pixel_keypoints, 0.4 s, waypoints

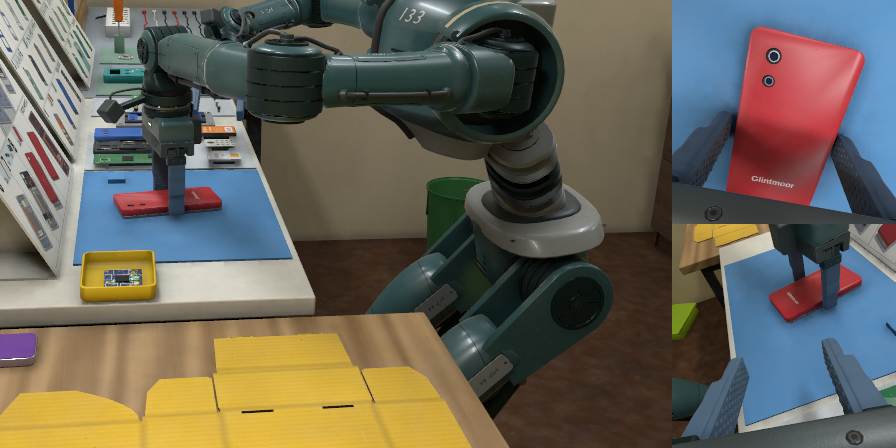R -186 -178 1600, 0 74 -68, -100 -3 -4, 60. L -237 -40 1447, -4 94 34, -39 -33 86, 81. Base. Camera 487, 5 -94 -34

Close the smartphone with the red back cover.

R387258500407331500356328500 L332332499324438501343473498 B500500500
